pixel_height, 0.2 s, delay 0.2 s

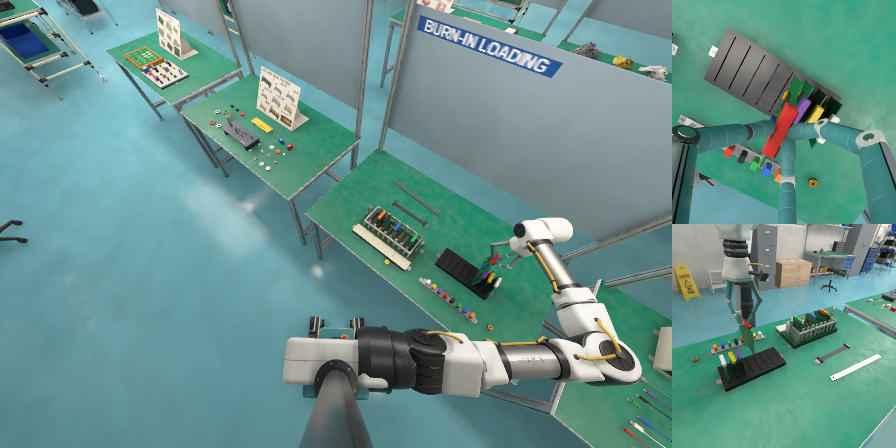R 686 947 332, 1 100 1, 76 0 -66, 7, tips 0 -15 199, 7 5 197, -2 6 198. Base. Camera 1198, -1 88 48, 100 1 0

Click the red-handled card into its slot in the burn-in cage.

R487248301499442501510t500522491i482485490m518478487 B500500500
